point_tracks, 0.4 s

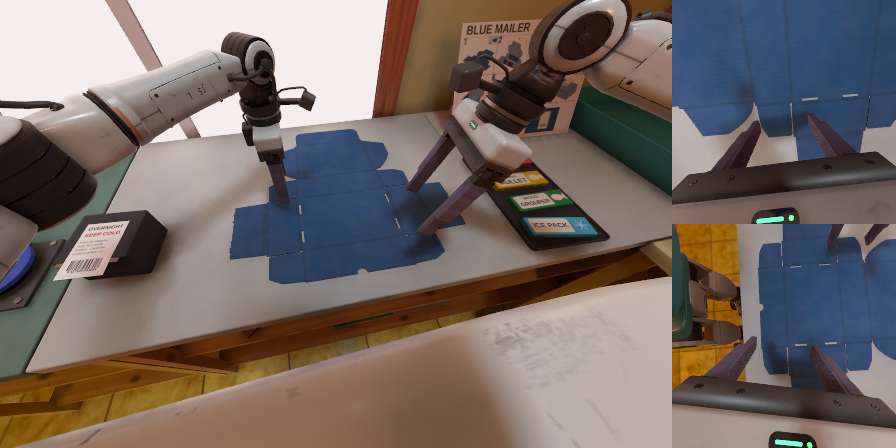R 156 -34 415, -33 61 72, 2 -76 65, 100. L -133 -97 552, 1 60 80, 23 77 -59, 88. Base. Head -14 54. Camera 428, 0 -59 -81
0: (468.8, 149.5, 0.328)
1: (427.5, 229.5, 0.376)
2: (412.7, 183.5, 0.454)
10: (269.5, 139.6, 0.457)
11: (283.3, 199.1, 0.520)
12: (279.4, 169.6, 0.584)
base: (0.000, 0.000, 0.000)
head: (-0.237, 0.942)

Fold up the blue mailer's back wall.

0: (455.4, 149.2, 0.311)
1: (425.4, 234.7, 0.364)
2: (404.6, 184.9, 0.438)
10: (269.6, 139.7, 0.457)
11: (283.3, 199.1, 0.521)
12: (279.4, 169.7, 0.584)
head: (-0.239, 0.941)
